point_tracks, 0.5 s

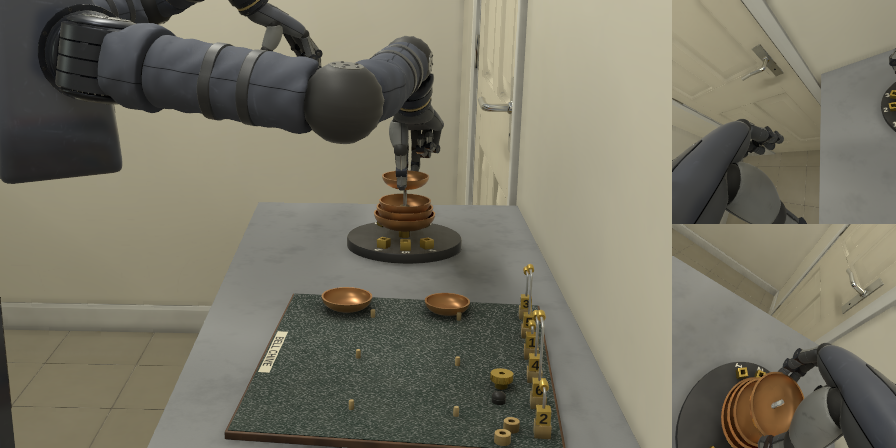R 112 -79 1562, 0 96 28, 22 -28 94, 66, tips 14 5 124, 24 86 125, 6 87 125, -10 43 56, -22 42 51. L -86 -260 1723, 0 96 28, -88 13 -45, 96, tips 15 12 123, 21 -106 124, 4 -106 125, -13 -107 122, -28 -104 102. Base. Camera 491, 0 -96 -29
0: (406.3, 99.9, 1.528)
1: (400.3, 180.4, 1.521)
2: (408.6, 168.1, 1.602)
3: (0.014, 0.005, 0.124)
4: (0.024, 0.086, 0.125)
5: (0.006, 0.087, 0.125)
6: (-0.010, 0.043, 0.056)
7: (-0.022, 0.042, 0.051)
10: (286.0, 7.8, 1.689)
11: (256.7, 78.9, 1.697)
12: (315.8, 74.8, 1.750)
13: (0.015, 0.012, 0.123)
14: (0.021, -0.106, 0.124)
15: (0.004, -0.106, 0.125)
16: (-0.013, -0.107, 0.122)
17: (-0.028, -0.104, 0.102)
base: (0.000, 0.000, 0.000)

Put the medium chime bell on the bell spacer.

0: (405.8, 116.6, 1.535)
1: (400.7, 195.6, 1.536)
2: (407.5, 184.8, 1.603)
3: (0.015, 0.017, 0.124)
4: (0.023, 0.079, 0.125)
5: (0.006, 0.081, 0.125)
6: (-0.010, 0.042, 0.056)
10: (286.0, 7.8, 1.689)
11: (256.7, 78.9, 1.697)
12: (315.9, 74.8, 1.749)
